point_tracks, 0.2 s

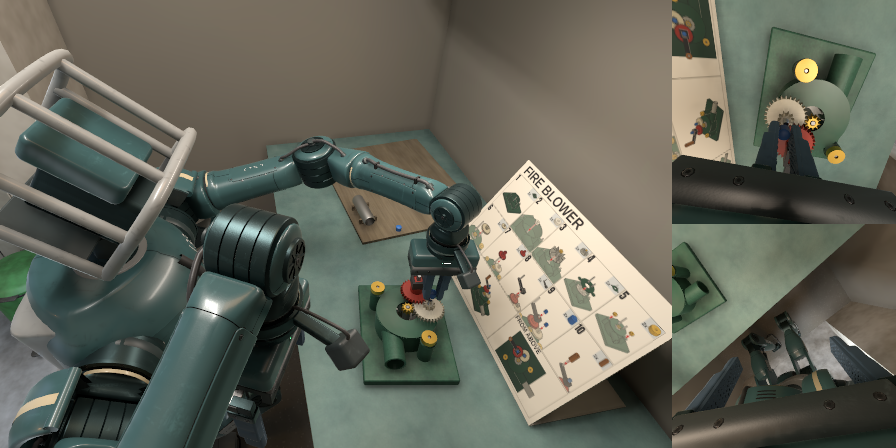R -65 175 450, -1 75 67, -26 64 -72, 110. L 184 129 769, -1 74 67, -100 -1 0, 14. Base. Camera 733, 1 -75 -67
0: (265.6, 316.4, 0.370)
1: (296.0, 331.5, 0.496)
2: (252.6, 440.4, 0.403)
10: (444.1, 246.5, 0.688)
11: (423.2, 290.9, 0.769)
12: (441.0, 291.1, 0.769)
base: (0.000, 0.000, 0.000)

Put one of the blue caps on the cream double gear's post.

0: (265.6, 316.5, 0.370)
1: (296.0, 331.5, 0.496)
2: (252.6, 440.5, 0.403)
10: (443.5, 248.5, 0.688)
11: (426.2, 292.7, 0.769)
12: (436.8, 292.8, 0.769)
